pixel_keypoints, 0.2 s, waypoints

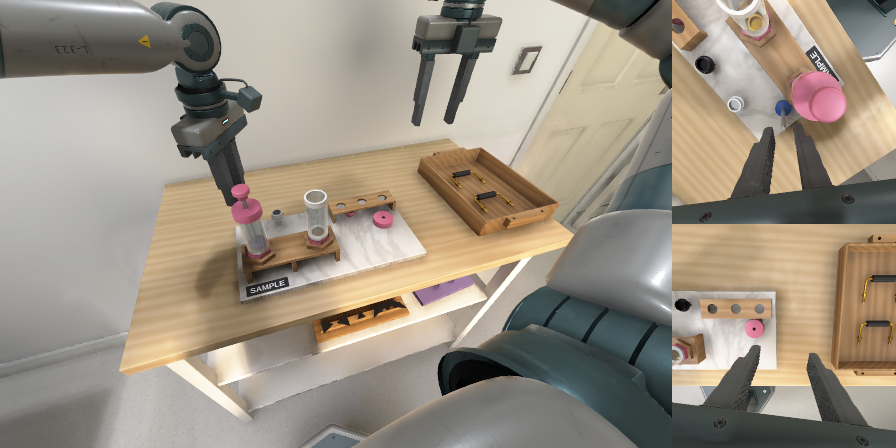R 201 -221 545, 0 71 70, 99 -10 11, 61. L -198 -58 524, 0 71 70, -22 69 -70, 24. Base. Camera 1391, 0 -71 -70

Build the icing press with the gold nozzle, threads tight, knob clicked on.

R613238499 L386386531
